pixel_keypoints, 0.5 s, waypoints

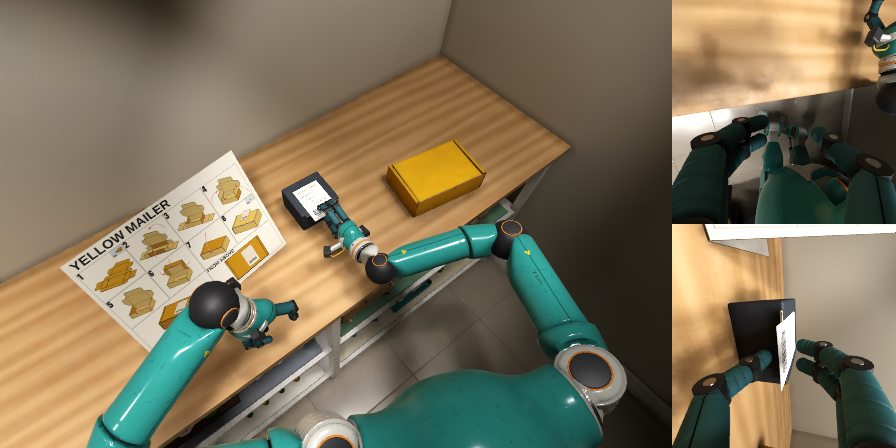R -26 -29 1078, -55 -56 62, -13 -67 -73, 26, tips 0 -22 145, 12 21 146, -12 21 146. L -119 204 809, 25 36 90, 84 -55 -2, 48, tips 0 39 146, 12 -25 147, -12 -27 147. Base. Camera 976, 0 -53 -85

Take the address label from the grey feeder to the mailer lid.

R515522500490488495488476505t500509500i500493500m500493500 L413637500447644500432658500t500476500i500512500m500513500 B500500500
